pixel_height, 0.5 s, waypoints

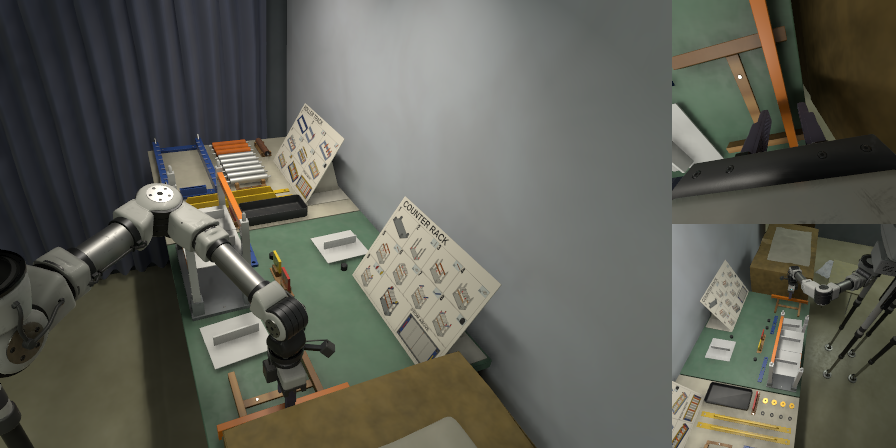R -55 833 599, 0 100 -2, 41 -2 -91, 38. Base. Camera 908, 3 55 84, 100 -6 0

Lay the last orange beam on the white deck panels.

R285406035501501500500 B500500500
